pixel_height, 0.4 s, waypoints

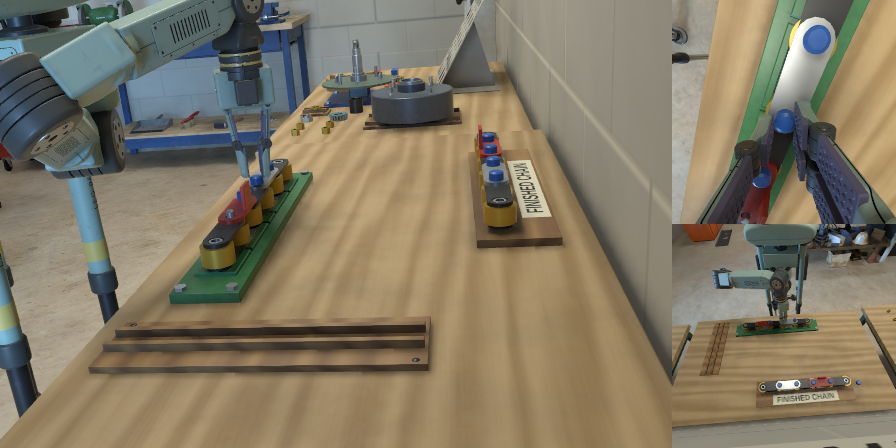R -155 287 1120, -1 100 0, 98 1 20, 18. Base. Camera 380, -3 33 94, 100 9 0

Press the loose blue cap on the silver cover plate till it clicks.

R254166088500500500509
